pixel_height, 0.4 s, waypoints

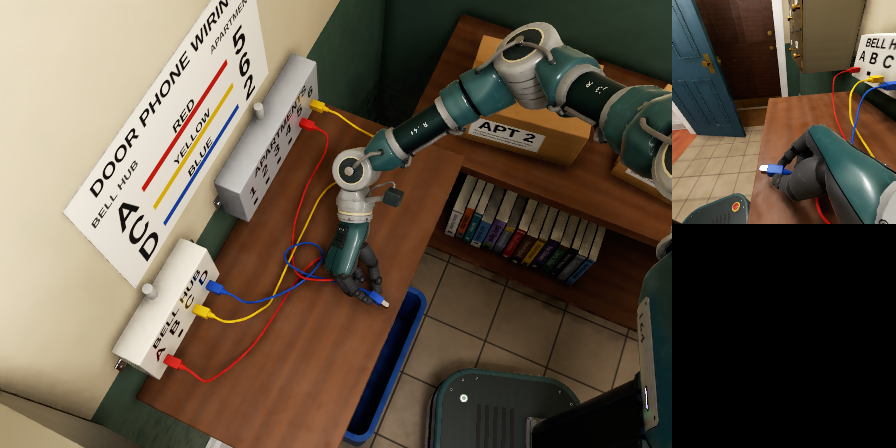R 51 1073 347, 46 75 -48, -70 -3 -72, 1, tips 15 35 125, 16 58 126, 7 44 68, -10 40 60, -21 40 55. Base. Camera 1112, -1 91 41, 100 1 0

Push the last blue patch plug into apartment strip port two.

R375273066489544507499t502518494i503483494m500500496r500501497l500501497 B500500500
